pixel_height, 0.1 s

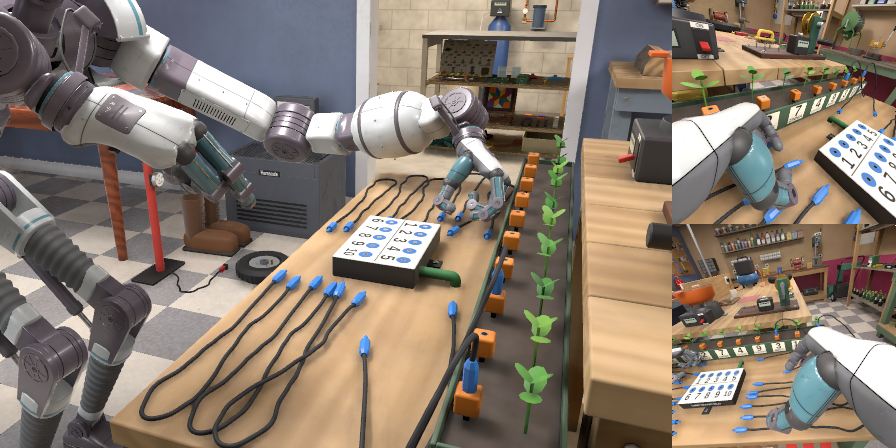R -146 215 664, 39 77 51, 81 -1 -59, 50, tips 22 10 154, 21 106 154, 9 55 93. L 227 385 1003, -46 76 -45, -70 0 71, 19, tips 24 -29 133, 26 -83 135, 9 -55 92. Base. Camera 409, 0 37 93, 100 0 0

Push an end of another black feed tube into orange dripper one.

R213187194500500500501t500500500m500500500 L460218024500500500497t500498500i500501500m500501500 B500500500
